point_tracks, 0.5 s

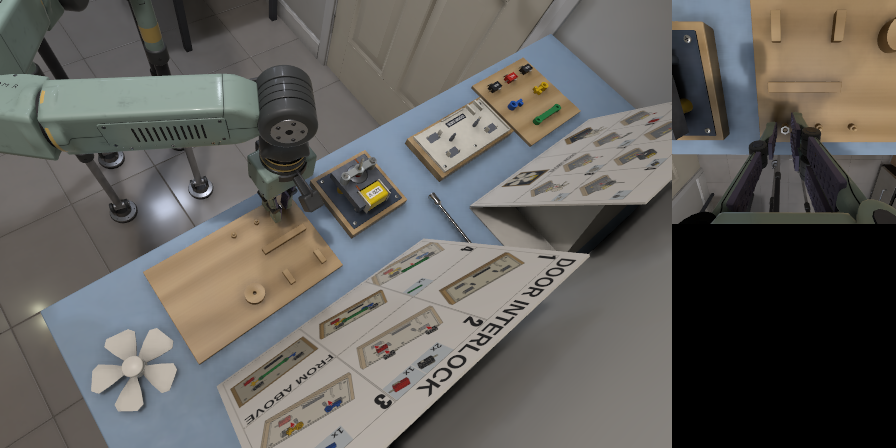R -97 -34 679, -16 41 90, -79 50 -37, 17. Camera 642, 16 -41 -90
0: (281.0, 165.1, 0.571)
1: (287.2, 197.9, 0.685)
2: (269.0, 208.2, 0.672)

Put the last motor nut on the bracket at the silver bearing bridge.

0: (280.8, 164.9, 0.571)
1: (283.0, 200.0, 0.682)
2: (273.2, 205.7, 0.675)
